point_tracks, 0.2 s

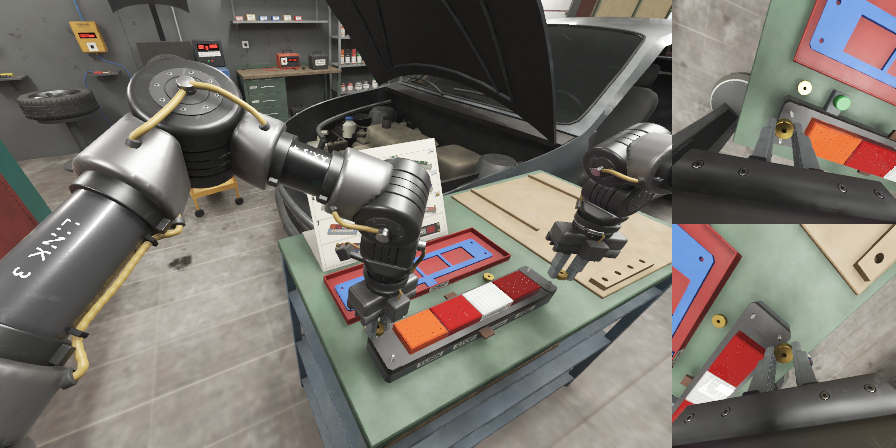R 501 109 627, 0 81 59, 98 11 -15, 23. L 77 189 518, 0 81 59, 84 -32 44, 23. Base. Camera 557, 0 -81 -59
0: (589.6, 229.0, 0.557)
1: (550.3, 270.6, 0.631)
2: (571.5, 273.3, 0.624)
10: (383.5, 281.1, 0.448)
11: (385.7, 320.6, 0.528)
12: (367.7, 331.8, 0.509)
base: (0.000, 0.000, 0.000)

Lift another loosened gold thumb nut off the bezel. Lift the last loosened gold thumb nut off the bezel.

0: (593.6, 231.2, 0.551)
1: (559.0, 272.0, 0.628)
2: (569.6, 276.6, 0.617)
10: (381.3, 285.9, 0.440)
11: (380.4, 331.0, 0.510)
12: (369.3, 330.9, 0.511)
